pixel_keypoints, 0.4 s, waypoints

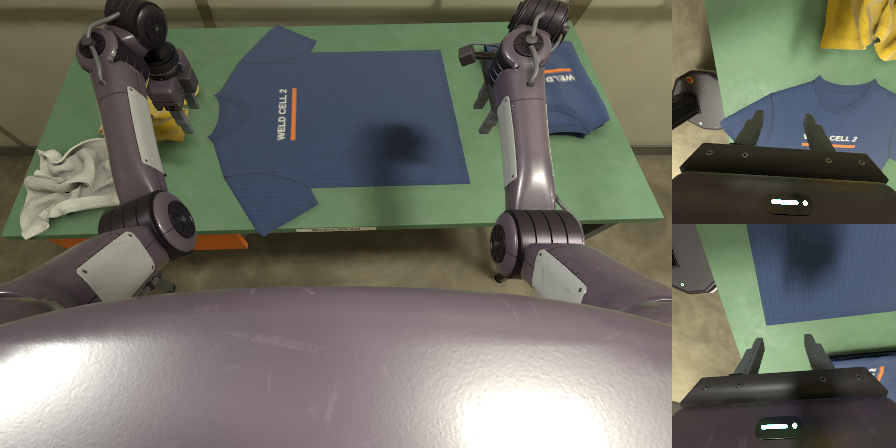R 315 -232 706, 0 40 92, 0 -92 40, 57. L -312 -233 706, -1 40 92, 0 -92 40, 57. Base. Head 0 66. Camera 1545, 0 -40 -92

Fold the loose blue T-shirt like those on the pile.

R673269499648360499642317499 L328268498358317498351359498 B550457523
